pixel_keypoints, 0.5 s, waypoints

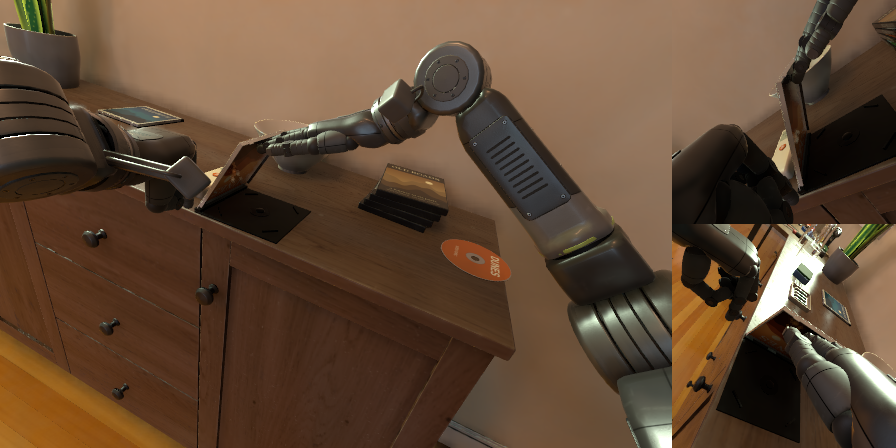R -31 -45 458, -33 79 52, -81 -51 27, 30, tips 55 104 74, 27 144 97, 4 153 102, -18 145 97, -39 121 88. L -202 -30 429, -14 55 82, -19 80 -57, 0, tips 21 -44 81, 18 -48 125, 6 -43 74, -10 -40 66, -22 -39 60. Camera 261, 21 -86 -47

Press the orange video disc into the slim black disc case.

R506331503493466501463439503i500500500m500500500r500500500l500502497 L419414507419514504421496503t500500500m500500500r500500500l500501500
